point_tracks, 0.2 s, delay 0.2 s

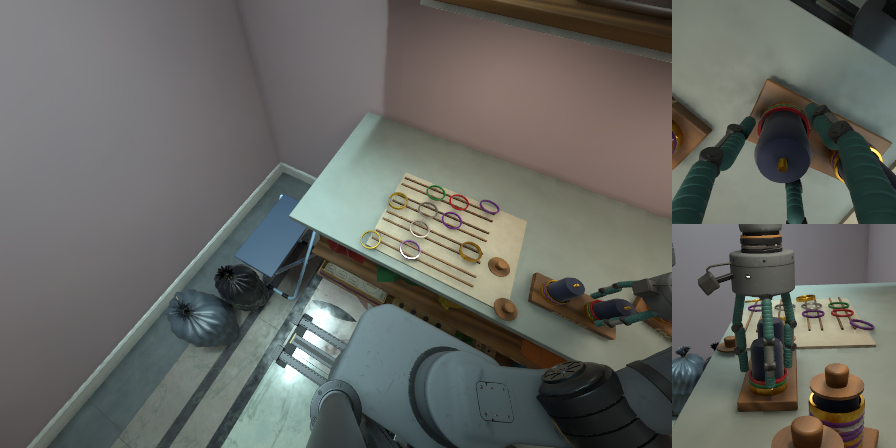R 751 243 701, 0 50 87, -76 56 -33, 76. Base. Camera 788, 0 -49 -87
0: (654.4, 300.8, 0.597)
1: (613.9, 299.5, 0.717)
2: (599.5, 322.8, 0.686)
base: (0.000, 0.000, 0.000)

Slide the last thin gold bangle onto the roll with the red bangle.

0: (681.1, 294.5, 0.549)
1: (633.0, 294.3, 0.669)
2: (618.4, 319.1, 0.638)
